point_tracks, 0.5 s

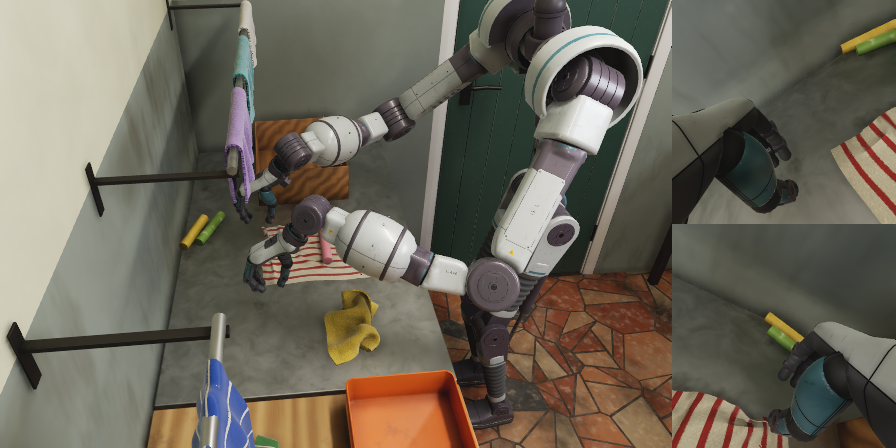R -234 -19 1741, 2 80 60, -99 -8 13, 44, tips 21 26 153, 30 90 154, 6 91 154. L -170 152 1520, 2 80 60, 99 -8 7, 29, tips 21 -33 153, 30 -83 154, 6 -83 154. Base. Camera 1913, -1 -80 -60
0: (253.1, 183.0, 1.668)
1: (267.5, 217.4, 1.736)
2: (246.9, 215.7, 1.745)
3: (0.021, 0.026, 0.153)
4: (0.030, 0.090, 0.154)
5: (0.006, 0.091, 0.154)
10: (265.8, 245.3, 1.448)
11: (279.6, 280.1, 1.521)
12: (260.7, 281.7, 1.518)
13: (0.021, -0.033, 0.153)
14: (0.030, -0.083, 0.154)
15: (0.006, -0.083, 0.154)
base: (0.000, 0.000, 0.000)

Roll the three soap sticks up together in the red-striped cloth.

0: (221.0, 178.5, 1.686)
1: (235.6, 213.5, 1.752)
2: (216.1, 210.2, 1.766)
5: (0.006, 0.090, 0.154)
10: (265.7, 245.4, 1.448)
11: (279.6, 280.1, 1.522)
12: (260.5, 281.7, 1.518)
13: (0.022, -0.033, 0.153)
14: (0.030, -0.084, 0.155)
